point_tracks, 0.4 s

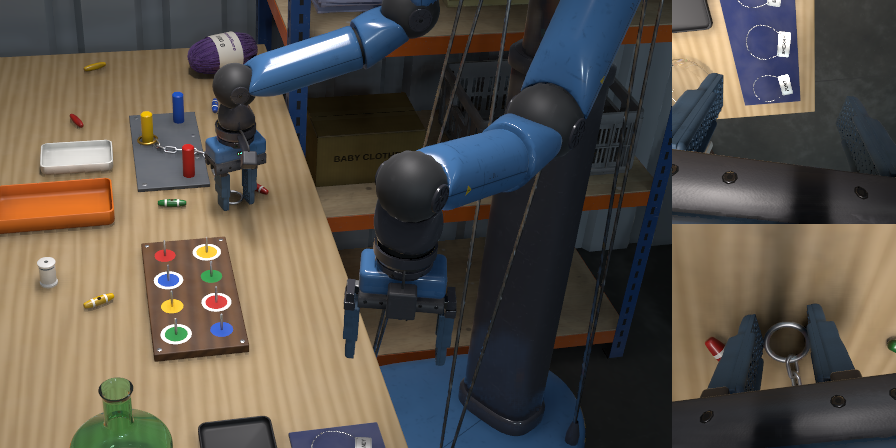R -177 -46 1957, -5 82 57, -87 25 -43, 38. L 69 143 1289, -5 82 57, 100 8 -3, 94. Base. Camera 1099, 5 -82 -57
0: (234.7, 138.6, 1.889)
1: (249.9, 193.3, 1.969)
2: (220.1, 201.1, 1.945)
10: (402.9, 263.6, 1.220)
11: (443.5, 349.7, 1.287)
12: (345.9, 341.8, 1.291)
base: (0.000, 0.000, 0.000)

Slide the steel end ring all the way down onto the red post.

0: (234.5, 134.5, 1.885)
1: (247.3, 190.2, 1.963)
2: (222.4, 196.4, 1.943)
10: (402.6, 263.7, 1.220)
11: (443.2, 349.7, 1.287)
12: (345.6, 341.8, 1.291)
